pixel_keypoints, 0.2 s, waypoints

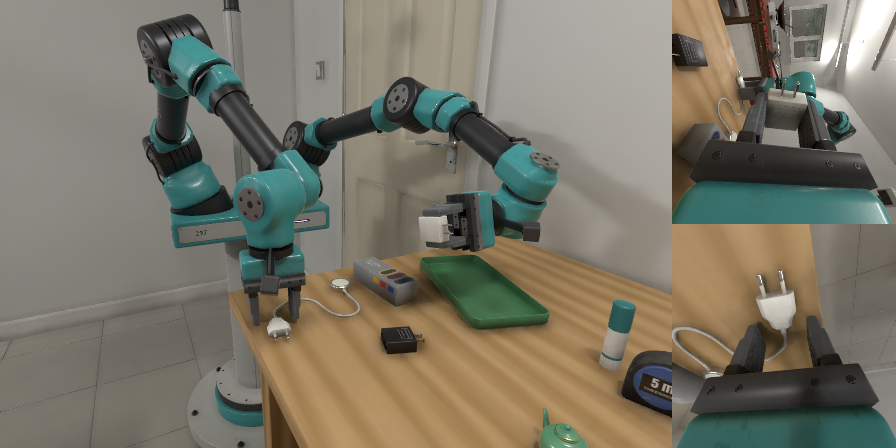R -101 142 643, 0 95 30, -95 10 -30, 52. L 163 6 625, -86 16 -48, -13 -99 -9, 40. Camera 351, 0 -95 -30

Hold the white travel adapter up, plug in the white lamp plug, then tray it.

R435532504 L650488500598481501602527499
